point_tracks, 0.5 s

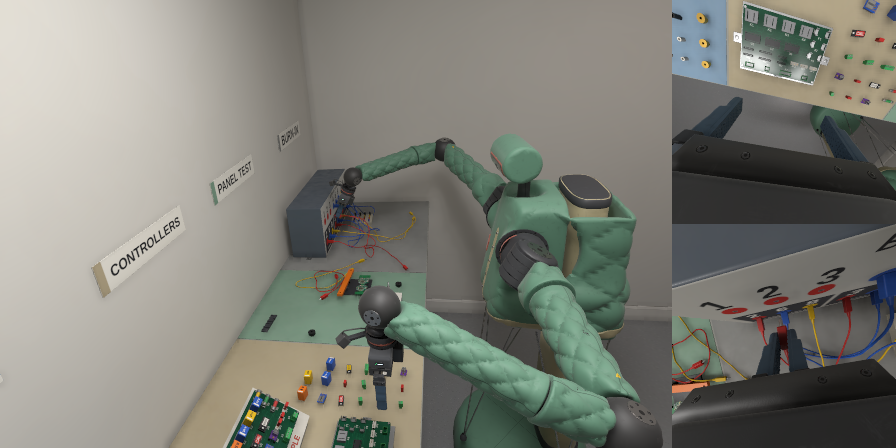R 12 -48 2106, -32 83 46, 21 -41 89, 12. L 111 362 975, 10 91 40, 20 -41 89, 110. Base. Camera 987, -10 -91 -40
0: (345.6, 192.1, 2.050)
1: (336.8, 214.5, 2.092)
2: (338.1, 211.9, 2.120)
10: (380.9, 340.0, 0.927)
11: (386.6, 362.3, 1.033)
12: (380.7, 404.9, 0.918)
base: (0.000, 0.000, 0.000)

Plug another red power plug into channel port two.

0: (340.7, 192.3, 2.056)
1: (332.3, 214.2, 2.102)
2: (333.1, 212.6, 2.120)
10: (380.8, 340.0, 0.927)
11: (386.6, 362.3, 1.033)
12: (380.7, 405.0, 0.918)
